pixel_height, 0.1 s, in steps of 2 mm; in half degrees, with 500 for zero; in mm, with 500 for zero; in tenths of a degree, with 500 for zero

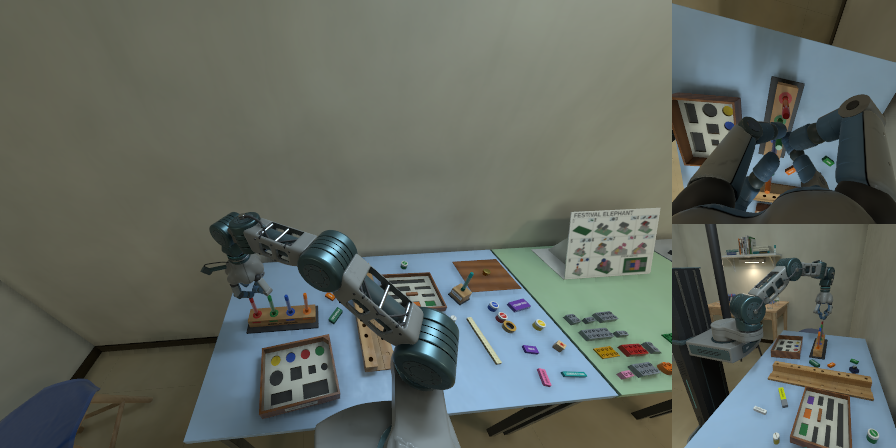R -272 623 445, 0 100 0, 47 0 88, 0, tips 0 -8 157, 21 0 124, 0 9 157, -21 0 125. Base. Camera 1569, 0 61 79, 100 0 0

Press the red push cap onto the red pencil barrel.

R266289475500500500500t500501500i500500500m500499499r499500500 B500500500
